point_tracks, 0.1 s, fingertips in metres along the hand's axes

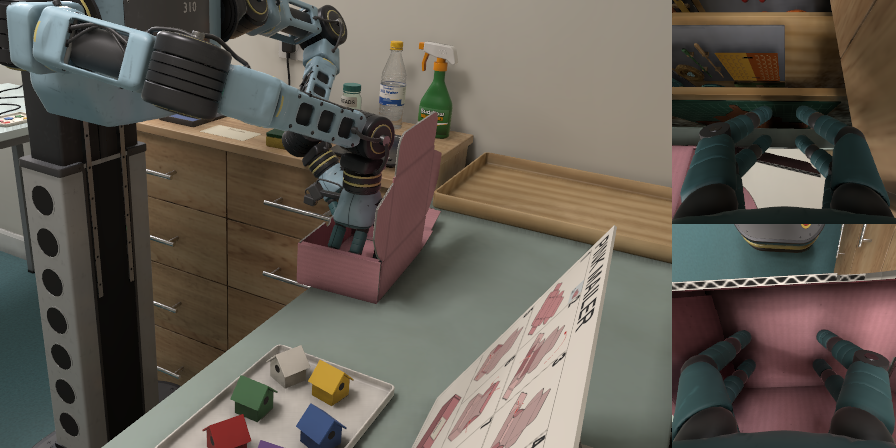R 33 68 1119, -5 92 39, 45 -33 83, 68, tips 19 -42 131, 19 42 131, -19 42 131, -19 -41 131. L 64 1 1365, 59 80 -6, 50 -30 81, 24, tips 19 20 131, 19 -20 131, -19 -22 131, -19 21 131. Base. Camera 1313, 5 -92 -39
0: (359.9, 195.6, 1.072)
1: (343.5, 275.1, 1.083)
2: (366.3, 254.8, 1.155)
3 thumb: (0.019, -0.042, 0.131)
4 index: (0.019, 0.042, 0.131)
5 middle: (-0.019, 0.042, 0.131)
6 ring: (-0.019, -0.041, 0.131)
10: (331.6, 175.0, 1.372)
11: (372.3, 220.1, 1.383)
12: (362.1, 226.8, 1.347)
13 thumb: (0.019, 0.020, 0.131)
14 index: (0.019, -0.020, 0.131)
15 middle: (-0.019, -0.022, 0.131)
16 ring: (-0.019, 0.021, 0.131)
base: (0.000, 0.000, 0.000)

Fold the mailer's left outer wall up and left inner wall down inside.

0: (359.0, 203.5, 1.077)
1: (342.5, 282.6, 1.086)
2: (365.1, 262.8, 1.158)
3 thumb: (0.019, -0.044, 0.131)
4 index: (0.019, 0.040, 0.132)
5 middle: (-0.019, 0.045, 0.131)
6 ring: (-0.019, -0.042, 0.131)
10: (348.3, 153.0, 1.370)
11: (379.8, 205.4, 1.370)
12: (366.2, 209.2, 1.339)
13 thumb: (0.019, 0.019, 0.131)
14 index: (0.019, -0.020, 0.130)
15 middle: (-0.019, -0.019, 0.131)
16 ring: (-0.019, 0.020, 0.131)
